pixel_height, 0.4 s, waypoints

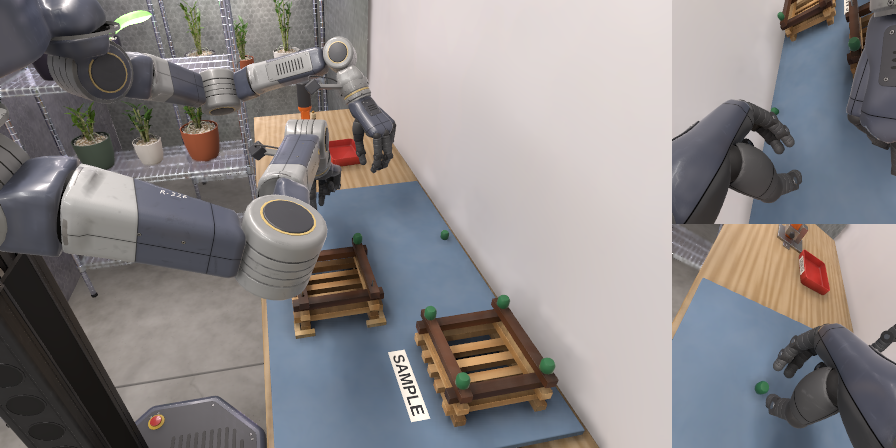R -58 506 782, 0 100 -1, 13 1 99, 27, tips 15 26 124, 24 68 125, 6 68 125, -10 40 66, -21 39 59. L 64 439 849, -1 100 0, -65 0 76, 27, tips 15 -26 125, 24 -68 125, 7 -67 125, -10 -40 66, -21 -39 60. Base. Camera 586, -2 58 81, 100 3 0

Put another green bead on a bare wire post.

R316217043501496500500t500500500m500501500r500500500l501500499 L369162147500500500501t500500500i500500500m500500500r500500500l501500499 B500500500
